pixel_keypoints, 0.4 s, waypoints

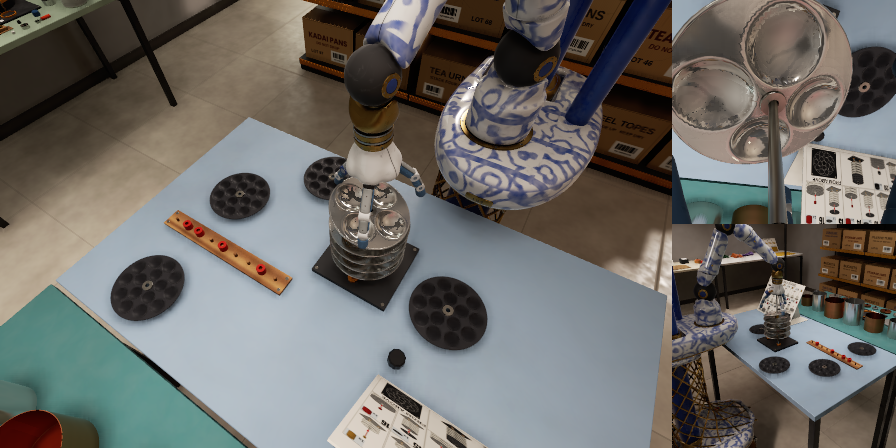R 71 -36 649, 10 62 78, 69 52 -50, 142, tips 0 -93 141, 78 44 142, -78 43 142. Base. Camera 1515, -3 -58 -82

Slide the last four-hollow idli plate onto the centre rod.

R535390499507439499573500489t500503501i500500500m500500500 B500500500
